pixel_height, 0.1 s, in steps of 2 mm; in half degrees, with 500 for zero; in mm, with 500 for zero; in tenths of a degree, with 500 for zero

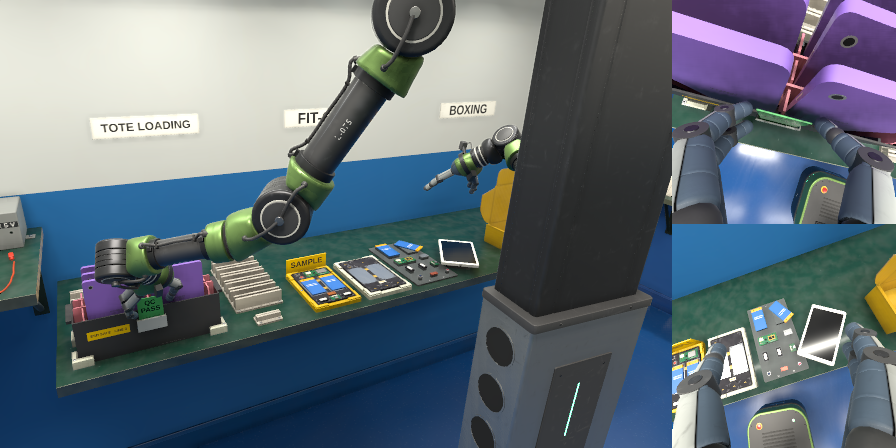R 365 424 1397, -20 76 62, 97 5 25, 126, tips 0 -75 146, 12 74 147, -12 74 147. L -410 596 960, -28 83 47, 79 -8 61, 69, tips 0 44 145, 12 -42 147, -12 -42 147. Base. Camera 1542, 1 37 93, 100 -3 0

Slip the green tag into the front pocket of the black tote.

R449186559 L151302477500500500501i500500500m500500500 B500500500
